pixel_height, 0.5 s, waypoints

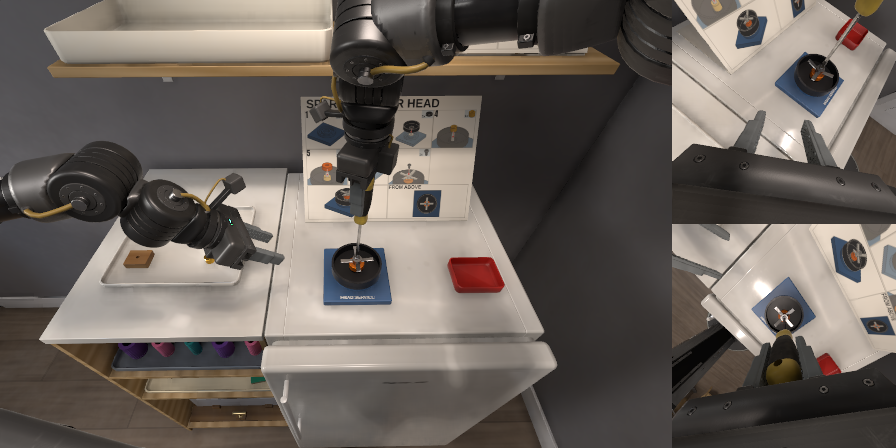R 43 357 393, 0 100 0, 41 0 91, 33. L -124 462 378, 59 74 32, 48 0 -88, 50. Base. Head 12 46. Camera 588, 0 73 69, 100 0 0

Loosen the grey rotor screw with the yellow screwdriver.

R361200231499641500467 L270247125 B500500500 E499500
